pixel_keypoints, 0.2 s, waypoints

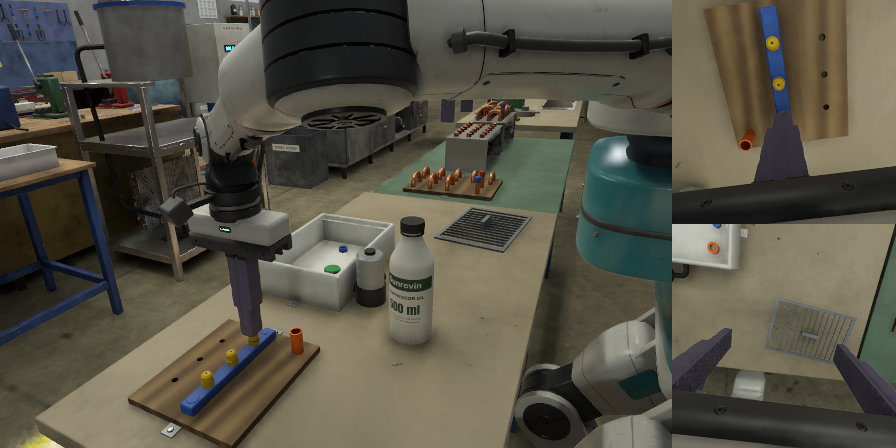R 244 -227 908, 5 93 37, 49 -34 80, 128. L -117 139 626, 4 93 37, -88 -14 45, 0. Base. Camera 409, -5 -93 -37

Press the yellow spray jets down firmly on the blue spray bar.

R623234500 L407548507410661508424667505 B500500500
